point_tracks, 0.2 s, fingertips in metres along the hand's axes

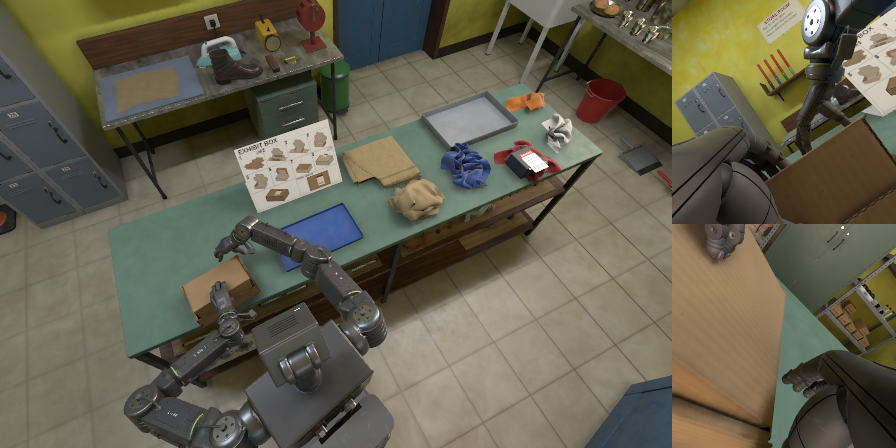R -415 127 1443, -4 47 88, -96 22 -16, 81, tips 12 -11 103, 19 87 105, 3 89 105, -10 90 102, -23 85 87. L -396 248 1326, -15 -6 99, 48 87 12, 52, tips 12 -9 105, 18 -73 106, 4 -74 105, -10 -73 102, -23 -69 92. Base. Camera 2177, -1 -53 -85
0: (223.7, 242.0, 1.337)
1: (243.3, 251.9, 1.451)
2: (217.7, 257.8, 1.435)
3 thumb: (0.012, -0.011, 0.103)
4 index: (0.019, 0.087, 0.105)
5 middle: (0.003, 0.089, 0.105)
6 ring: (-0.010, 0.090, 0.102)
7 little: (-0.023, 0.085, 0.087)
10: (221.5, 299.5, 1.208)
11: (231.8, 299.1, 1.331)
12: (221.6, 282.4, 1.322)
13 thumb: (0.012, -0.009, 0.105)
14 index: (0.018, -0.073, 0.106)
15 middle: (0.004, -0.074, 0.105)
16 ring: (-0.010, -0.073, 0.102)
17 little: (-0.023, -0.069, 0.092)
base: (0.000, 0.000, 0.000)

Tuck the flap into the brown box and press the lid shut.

0: (225.5, 236.4, 1.333)
1: (245.5, 247.9, 1.444)
2: (219.8, 251.9, 1.433)
3 thumb: (0.012, -0.010, 0.104)
4 index: (0.018, 0.087, 0.105)
5 middle: (0.003, 0.088, 0.105)
6 ring: (-0.010, 0.089, 0.102)
7 little: (-0.023, 0.087, 0.086)
10: (219.7, 296.1, 1.202)
11: (232.2, 300.5, 1.321)
12: (222.1, 283.7, 1.322)
13 thumb: (0.011, -0.009, 0.105)
17 little: (-0.023, -0.071, 0.092)
base: (0.000, 0.000, 0.001)
